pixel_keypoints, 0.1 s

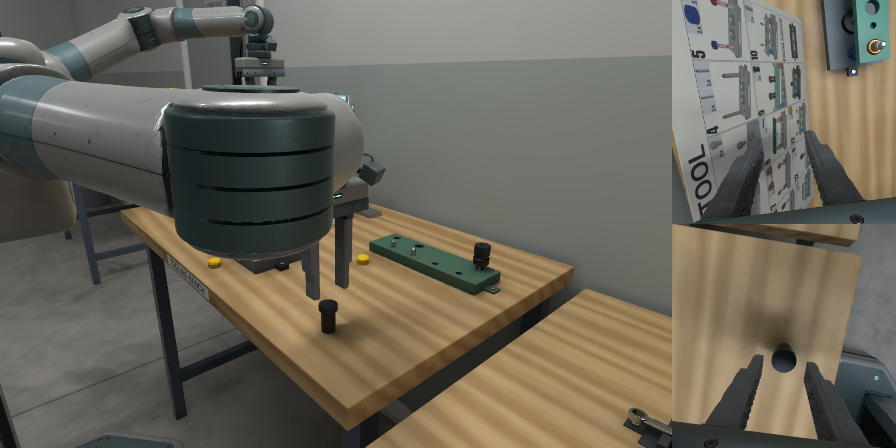R -13 97 677, 0 94 33, -77 21 -60, 48. L -205 -292 1204, 1 94 33, -77 21 -60, 48. Base. Camera 399, 0 -94 -33

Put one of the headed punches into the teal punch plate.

R490486502507583502474603502 L424278500 B500500500
